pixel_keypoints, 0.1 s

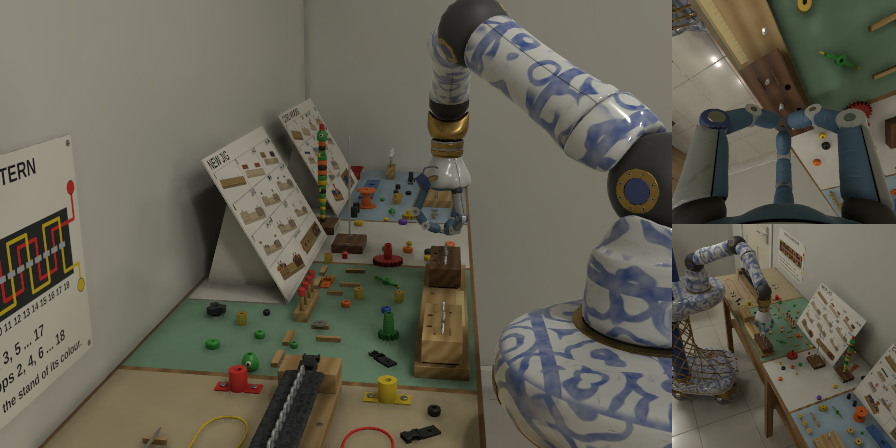R 205 16 1379, 0 96 27, -42 -25 87, 16, tips 0 -15 132, 12 7 132, -16 9 132. Base. Camera 503, -1 -96 -27

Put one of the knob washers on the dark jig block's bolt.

R611427503611521508606517499t500502499i497498498m504498498 B500500500
